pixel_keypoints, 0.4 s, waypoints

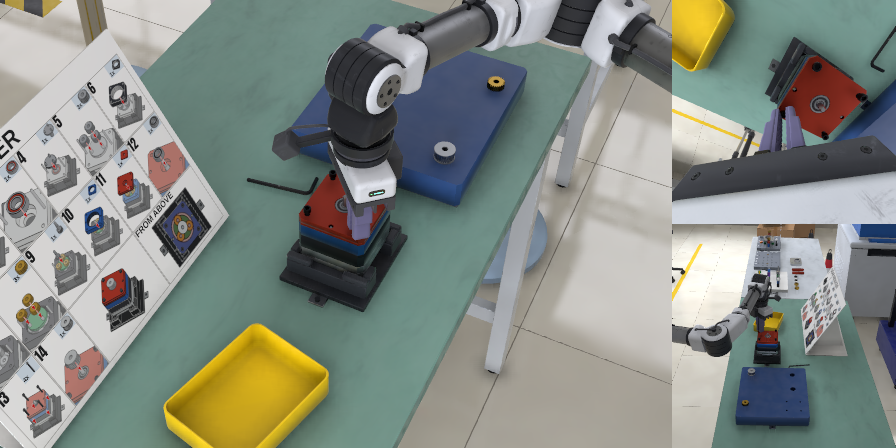R 27 0 1236, -1 69 73, -29 -70 66, 8. Camera 1024, 1 -68 -73

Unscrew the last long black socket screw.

R523389501531513500512485502
